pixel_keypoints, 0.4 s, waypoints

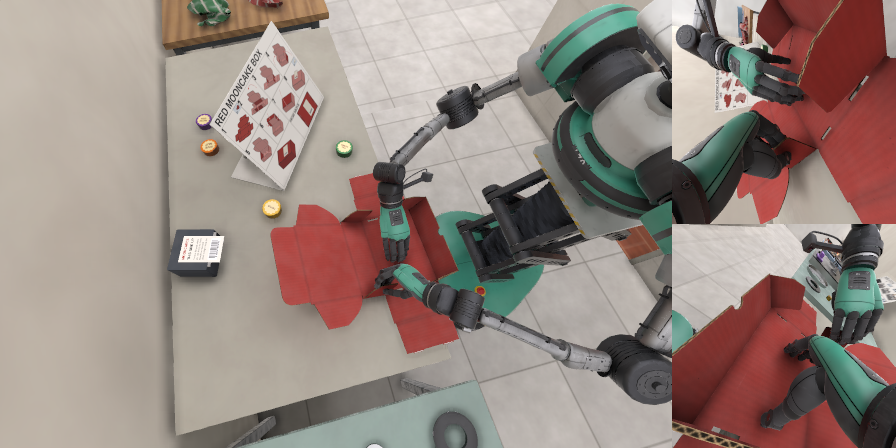R 174 45 897, 1 44 90, 23 87 -43, 96, tips 16 -11 122, 21 104 125, 6 104 126, -13 105 121, -28 102 103. L 131 169 793, -61 46 64, 24 88 -40, 0, tips 14 -43 122, 20 -55 124, 4 -56 124, -12 -57 121, -27 -54 110. Base. Camera 1639, -3 -41 -91

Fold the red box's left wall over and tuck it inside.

R564498518552500513563547522t501506501m500490502r500500500l500500500 L594569520559599523557588523t506479490i500513494m500506497r501503499l500499500 B500500500
